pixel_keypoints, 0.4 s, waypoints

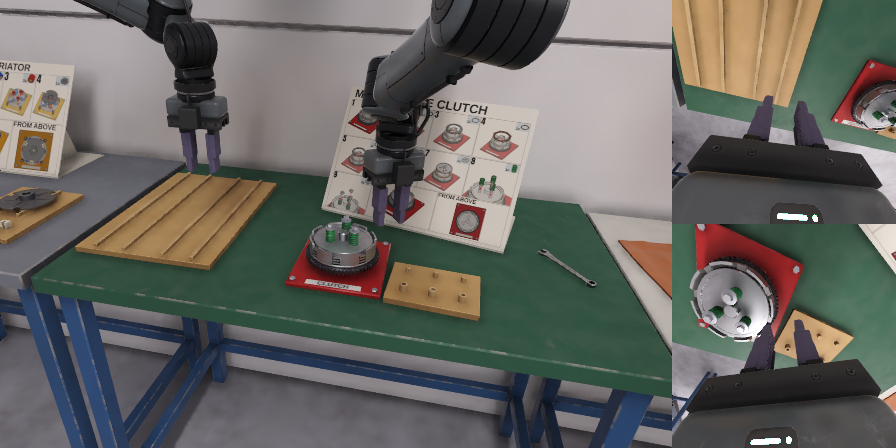R 96 -15 852, -3 89 46, 94 -13 32, 30. L -246 -112 872, -3 88 46, 99 8 -9, 32. Base. Camera 488, 3 -89 -46

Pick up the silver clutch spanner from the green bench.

R651395511628490511651485511 L361312500 B500500500
